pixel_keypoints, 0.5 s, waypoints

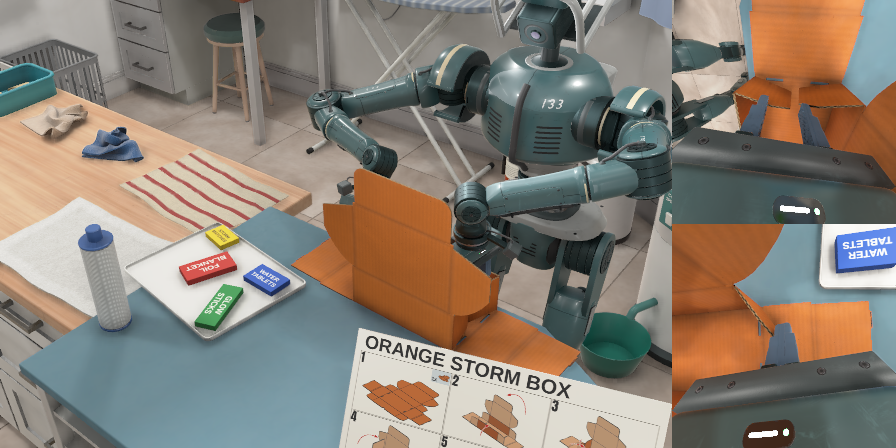R 35 63 1736, -28 96 7, -83 -28 48, 0. L 272 125 1579, 13 78 61, -78 47 -43, 43. Base. Camera 1086, -4 -83 -55

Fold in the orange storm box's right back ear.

R552483463546568469538564472 L635536506626616505646595504 B500500500
